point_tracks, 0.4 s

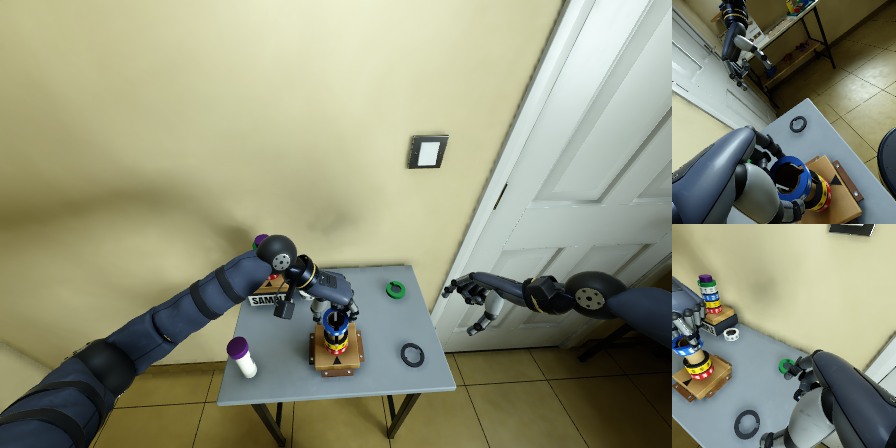R 266 186 554, -48 75 46, -26 -62 74, 51, tips 15 2 124, 15 91 126, 6 44 75, -10 41 66, -22 39 59. L 0 215 580, 1 80 60, -100 5 -5, 35, tips 15 -12 124, 15 -81 126, 6 -45 63, -10 -43 56, -22 -41 51. Base. Camera 685, 0 -77 -64
0: (501.3, 272.6, 0.499)
1: (468.6, 324.1, 0.528)
2: (448.4, 295.6, 0.580)
3: (0.015, 0.002, 0.124)
4: (0.015, 0.091, 0.126)
5: (0.006, 0.044, 0.075)
6: (-0.010, 0.041, 0.066)
7: (-0.022, 0.039, 0.059)
10: (334.0, 283.2, 0.508)
11: (322.6, 318.9, 0.579)
12: (347.0, 317.2, 0.582)
13: (0.015, -0.012, 0.124)
14: (0.015, -0.081, 0.126)
15: (0.006, -0.045, 0.063)
16: (-0.010, -0.043, 0.056)
17: (-0.022, -0.041, 0.051)
base: (0.000, 0.000, 0.000)

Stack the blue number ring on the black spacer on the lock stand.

0: (501.4, 272.6, 0.499)
1: (468.6, 324.0, 0.528)
2: (448.5, 295.7, 0.580)
4: (0.015, 0.091, 0.125)
6: (-0.010, 0.041, 0.065)
7: (-0.021, 0.039, 0.059)
10: (334.1, 282.1, 0.515)
11: (326.0, 318.5, 0.583)
12: (343.7, 317.4, 0.585)
13: (0.017, -0.025, 0.123)
14: (0.016, -0.069, 0.124)
15: (0.006, -0.044, 0.063)
16: (-0.010, -0.043, 0.055)
17: (-0.021, -0.041, 0.051)
